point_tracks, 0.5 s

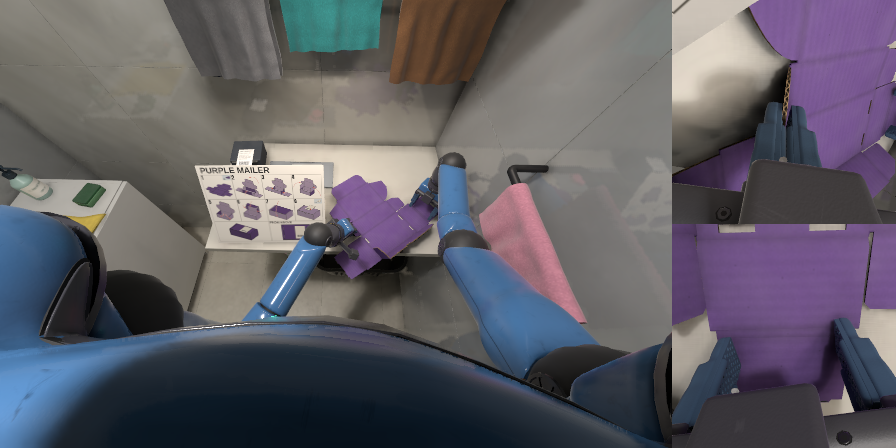R 324 -55 923, -11 55 83, -72 -62 31, 74. L 54 25 853, 46 -4 89, 71 -58 -39, 5. Base. Camera 802, 0 -48 -88
0: (435.3, 187.1, 0.824)
1: (431.4, 216.1, 0.908)
2: (410.7, 201.2, 0.938)
10: (334.9, 232.5, 0.746)
11: (353.2, 228.0, 0.848)
12: (347.9, 232.1, 0.858)
base: (0.000, 0.000, 0.000)

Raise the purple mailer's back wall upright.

0: (434.0, 190.9, 0.837)
1: (429.9, 219.2, 0.921)
2: (409.5, 204.2, 0.950)
10: (336.3, 237.5, 0.736)
11: (356.4, 235.5, 0.835)
12: (349.5, 235.5, 0.848)
